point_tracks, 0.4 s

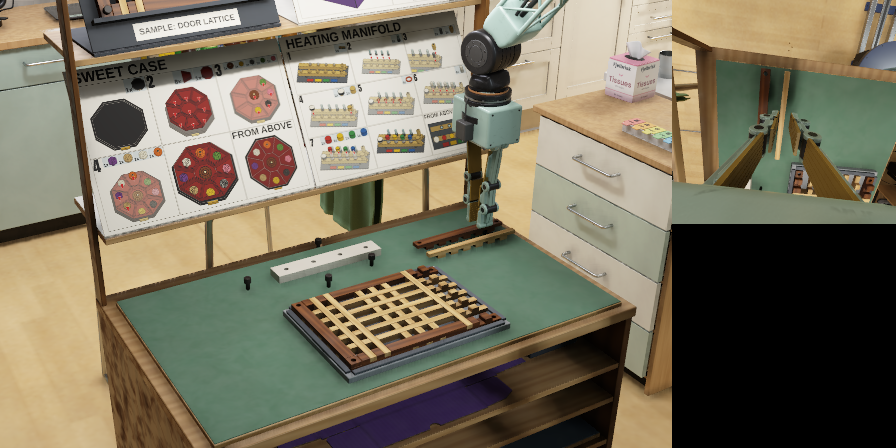R 292 -23 1948, 0 90 44, 47 38 -79, 22. Base. Camera 950, 0 -89 -45
0: (482.7, 156.7, 1.896)
1: (472.9, 207.9, 1.965)
2: (485.3, 215.7, 1.932)
base: (0.000, 0.000, 0.000)

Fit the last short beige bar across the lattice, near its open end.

0: (482.6, 162.3, 1.903)
1: (472.7, 212.6, 1.974)
2: (485.4, 220.6, 1.941)
